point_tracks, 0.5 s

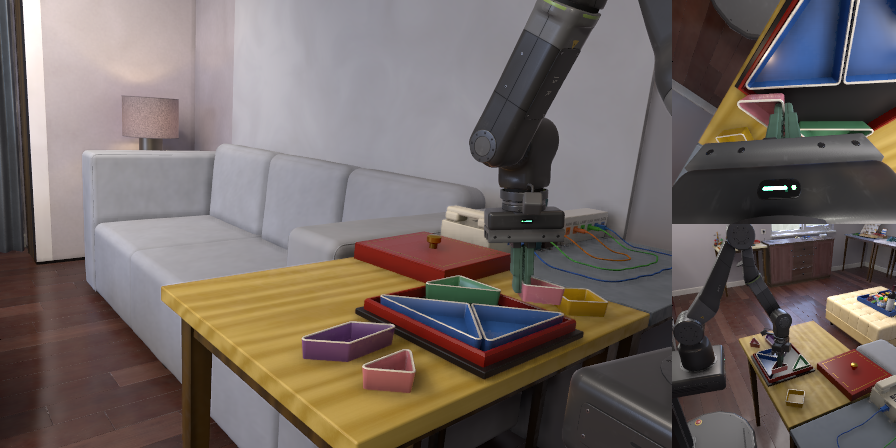R 294 96 828, 4 98 19, -99 2 13, 2. Base. Camera 1114, 6 -98 -20
0: (522.4, 208.7, 0.805)
1: (527.7, 283.2, 0.827)
2: (513.3, 283.2, 0.830)
base: (0.000, 0.000, 0.000)

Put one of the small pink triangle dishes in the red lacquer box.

0: (518.7, 228.0, 0.813)
1: (523.1, 301.5, 0.834)
2: (510.0, 301.4, 0.837)
